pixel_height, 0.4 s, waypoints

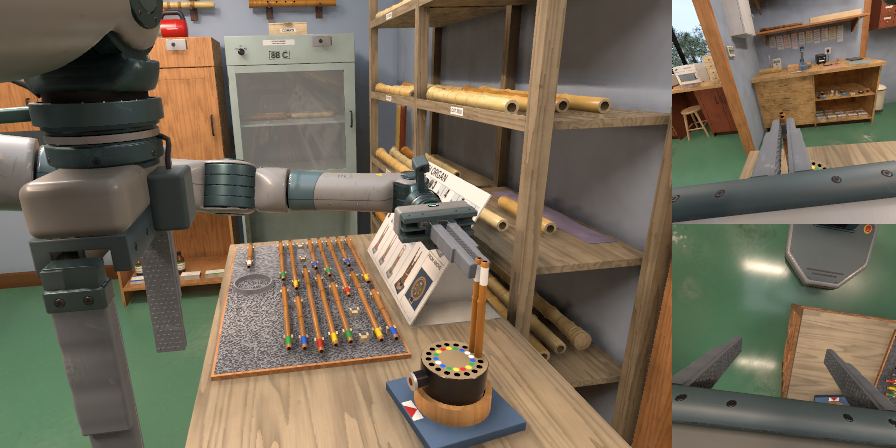R -140 211 277, 0 100 0, -14 0 99, 128. L 189 267 601, 22 17 -96, -97 0 -23, 9. Base. Camera 489, -1 31 95, 100 3 0

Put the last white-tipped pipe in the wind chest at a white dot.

R151387277500500500500 L475265222500500499515 B500500500
